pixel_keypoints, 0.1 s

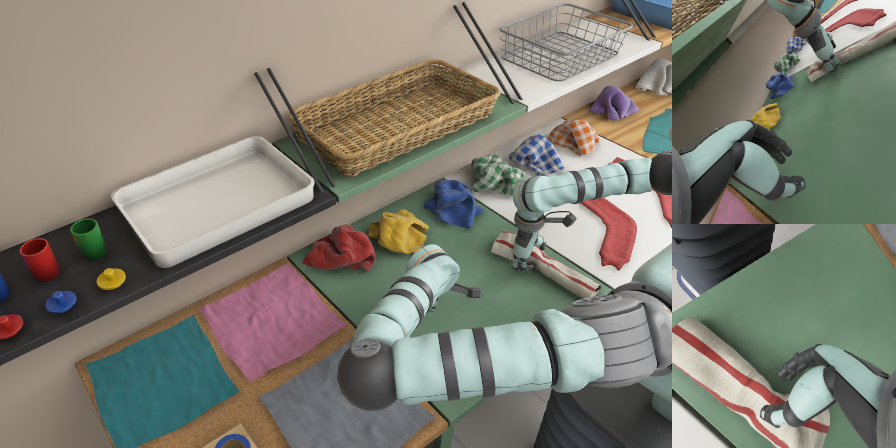R 472 76 1395, 55 31 77, -59 80 9, 44, tips 12 13 105, 18 66 105, 4 73 106. L 194 152 1198, 4 76 65, -8 65 -76, 29, tips 13 -19 104, 18 -60 105, 3 -60 106. Base. Camera 1028, -4 -76 -65

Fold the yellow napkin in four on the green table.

R679510494702529492685554491t500500500i500499500m500493500 L597546500594625498593595502t500500500i500500500m500501500 B500500500
